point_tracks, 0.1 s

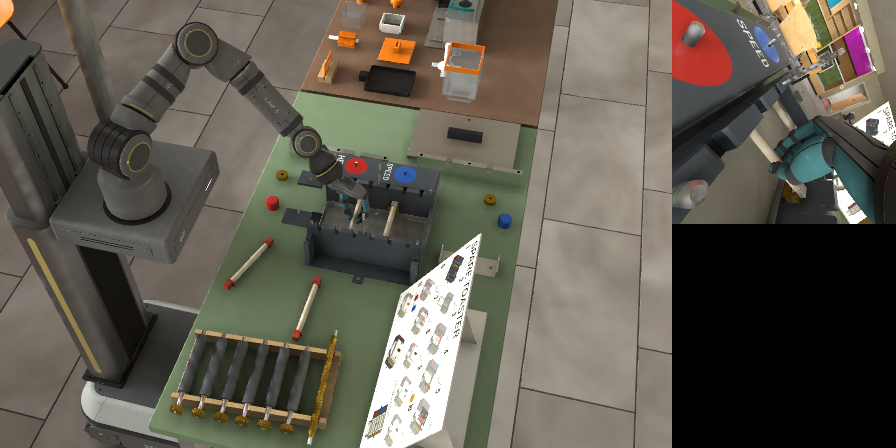R 43 -18 1837, 2 81 59, 94 18 -29, 6, tips 12 31 104, 19 49 106, 3 50 105. Base. Camera 1458, -3 -64 -77
0: (353.0, 171.5, 1.767)
1: (348.2, 214.4, 1.841)
2: (359.0, 216.3, 1.834)
3: (0.012, 0.031, 0.104)
4: (0.019, 0.049, 0.106)
5: (0.003, 0.050, 0.105)
base: (0.000, 0.000, 0.000)

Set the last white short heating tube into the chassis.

0: (357.3, 172.8, 1.768)
1: (350.2, 215.1, 1.842)
2: (358.4, 217.0, 1.837)
3: (0.015, 0.046, 0.098)
4: (0.017, 0.036, 0.101)
5: (0.004, 0.041, 0.101)
